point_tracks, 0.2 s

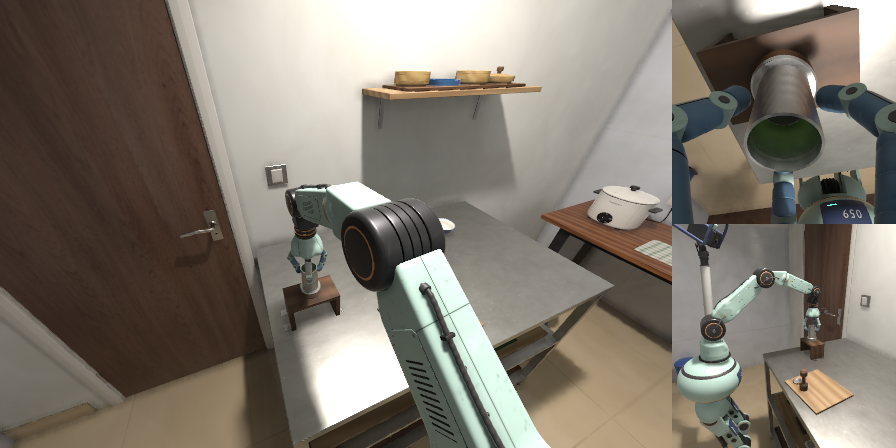R -83 151 750, 0 84 55, 93 20 -32, 54, tips 0 -36 147, 31 17 146, -29 16 147. Base. Camera 733, 0 -83 -55
0: (305.5, 240.9, 0.684)
1: (297.8, 268.4, 0.761)
2: (318.9, 274.8, 0.738)
3: (0.000, -0.036, 0.147)
4: (0.031, 0.017, 0.146)
5: (-0.029, 0.016, 0.147)
base: (0.000, 0.000, 0.000)

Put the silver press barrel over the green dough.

0: (305.7, 240.9, 0.684)
1: (296.2, 272.5, 0.746)
2: (320.1, 270.6, 0.753)
5: (-0.031, 0.017, 0.147)
